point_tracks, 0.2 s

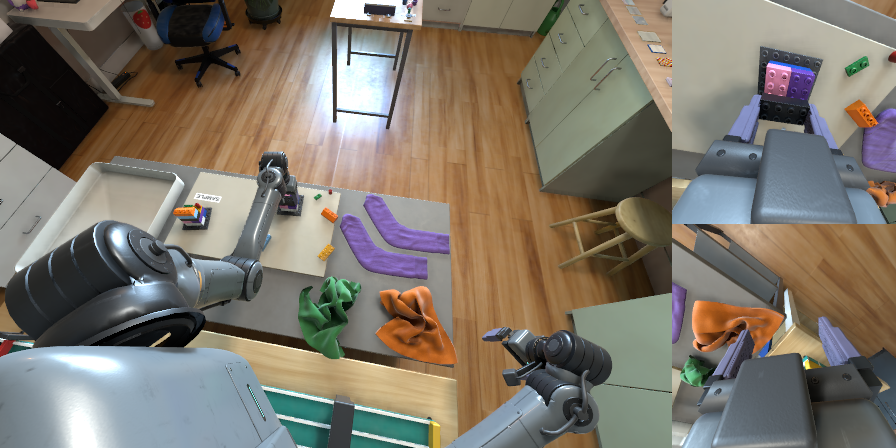R 422 326 638, 0 44 90, 60 72 -35, 94. L -186 -93 968, 0 44 90, 100 8 -4, 62. Base. Head 53 64. Camera 910, 0 -44 -90
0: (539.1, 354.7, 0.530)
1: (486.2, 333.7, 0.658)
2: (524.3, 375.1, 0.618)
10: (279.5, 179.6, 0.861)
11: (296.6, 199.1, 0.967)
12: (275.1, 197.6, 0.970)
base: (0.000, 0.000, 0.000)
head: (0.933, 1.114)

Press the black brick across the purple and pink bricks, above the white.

0: (539.2, 354.8, 0.530)
1: (486.3, 333.8, 0.658)
2: (524.3, 375.1, 0.617)
10: (279.9, 179.5, 0.862)
11: (295.6, 199.0, 0.968)
12: (276.7, 197.6, 0.971)
